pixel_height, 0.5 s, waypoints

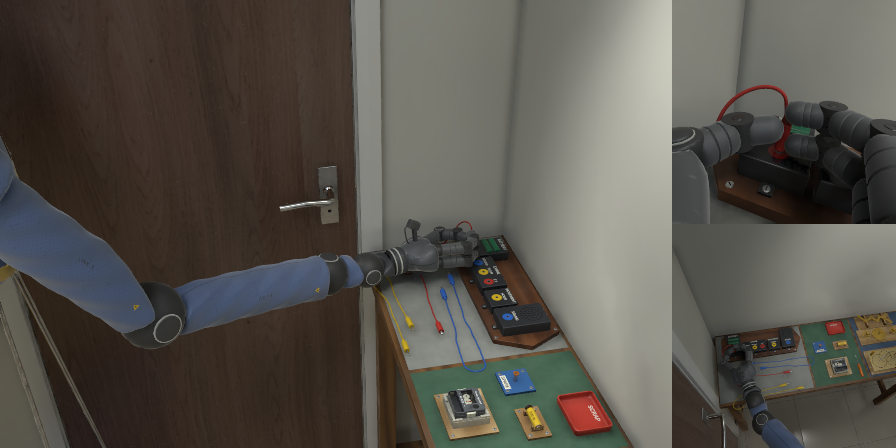R 267 1029 1526, 92 -2 39, 39 -15 -91, 0, tips 0 -12 159, 15 10 160, -15 11 161. Base. Camera 1092, -2 54 84, 100 4 0

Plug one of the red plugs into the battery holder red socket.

R469242050500500500499t500521485i500483490m500483490
